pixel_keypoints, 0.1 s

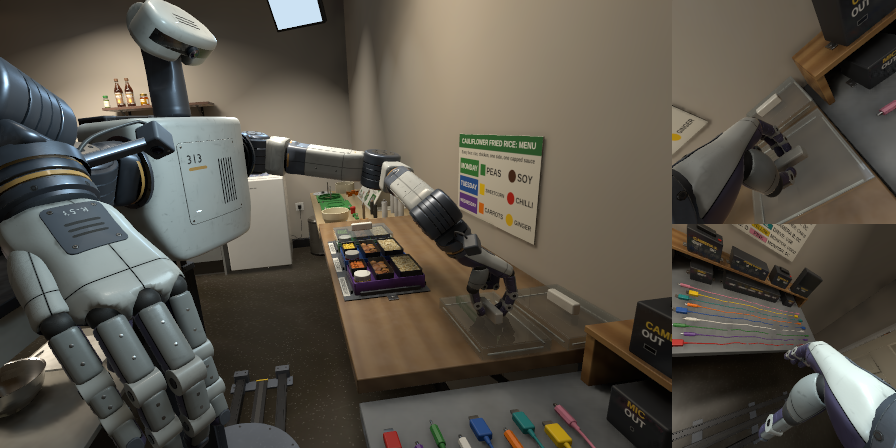R -129 115 254, 7 96 27, 83 9 -55, 96, tips 15 -12 123, 21 106 124, 4 106 125, -13 107 122, -28 104 102. L 297 163 677, 7 96 27, -99 10 -9, 23, tips 15 -30 123, 23 -68 125, 7 -68 125, -10 -40 65, -22 -39 59. Base. Camera 400, -7 -96 -27

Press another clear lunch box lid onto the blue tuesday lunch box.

L655538500642627501661623500t500505501i500499500m500499500r500500501l500500501
